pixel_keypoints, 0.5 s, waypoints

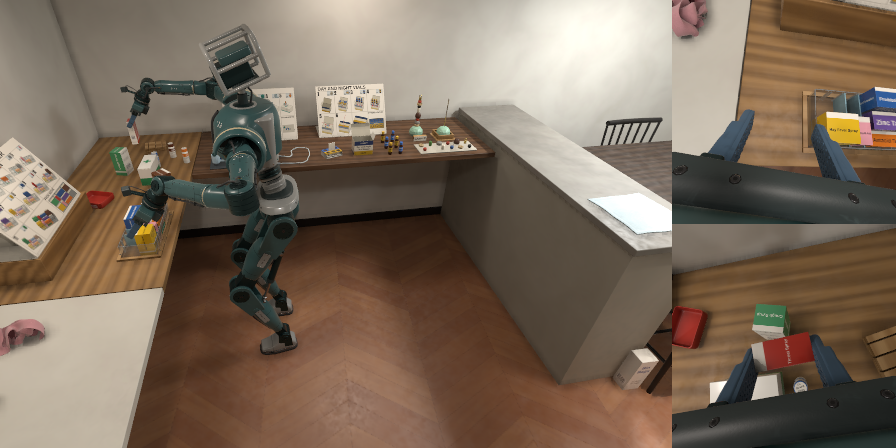R -997 -492 1934, -57 73 37, -23 -58 78, 56. L -666 13 1322, -64 64 43, -3 -58 82, 66. Base. Camera 1776, 1 -81 -58

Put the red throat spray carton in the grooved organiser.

R302326457290361464295354460 L316469500 B500500500
